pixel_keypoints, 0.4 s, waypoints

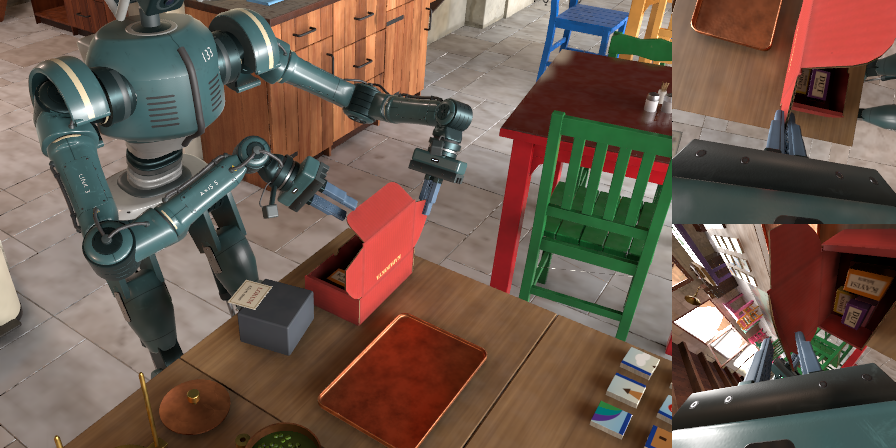R 18 -30 1310, 84 47 27, -49 46 74, 32. L 191 -33 1465, -29 95 14, -82 -32 48, 2. Base. Camera 942, 0 -83 -56

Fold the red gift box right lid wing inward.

R462453420511511457491510455 L603396500583474499590477501 B500500500
